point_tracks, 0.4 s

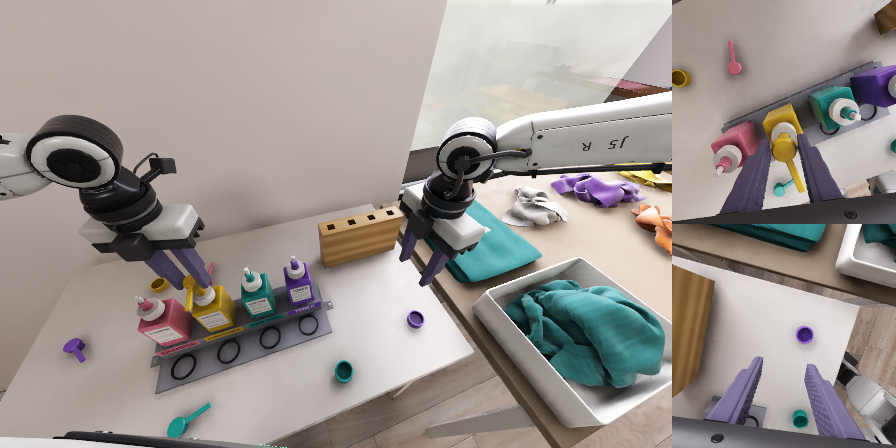R 164 89 462, 0 71 71, 42 64 -64, 54. L -270 106 421, 0 71 71, 100 -5 5, 34. Base. Camera 586, 0 -71 -70
0: (432.0, 225.7, 0.377)
1: (403.4, 253.3, 0.486)
2: (426.6, 280.8, 0.438)
10: (154.7, 237.2, 0.336)
11: (206.0, 278.6, 0.422)
12: (176.2, 280.4, 0.420)
base: (0.000, 0.000, 0.000)

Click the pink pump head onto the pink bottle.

0: (432.0, 225.7, 0.377)
1: (403.3, 253.2, 0.486)
2: (426.6, 280.8, 0.439)
10: (150.9, 232.6, 0.329)
11: (207.0, 275.5, 0.416)
12: (170.2, 277.7, 0.413)
